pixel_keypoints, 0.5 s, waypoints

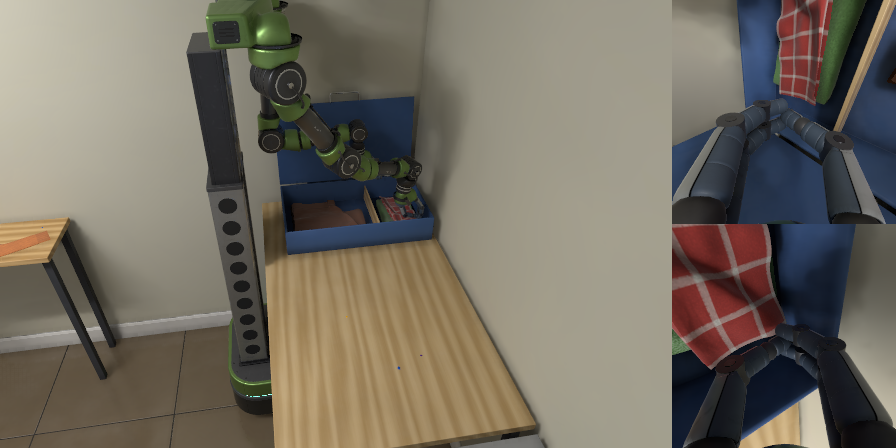R 331 -34 1916, 51 65 57, 85 -50 -19, 0, tips 0 -1 141, 12 -1 145, -12 1 144. L 178 -206 2008, 65 55 53, -75 60 29, 0, tips 0 5 144, 12 -5 146, -12 -3 146. Base. Camera 1963, -1 -81 -59

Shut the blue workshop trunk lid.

R565448493576480493581476493t500500500i500500499m500500499 L522401499539428499542424499t500500500i500501499m500502499 B500500500
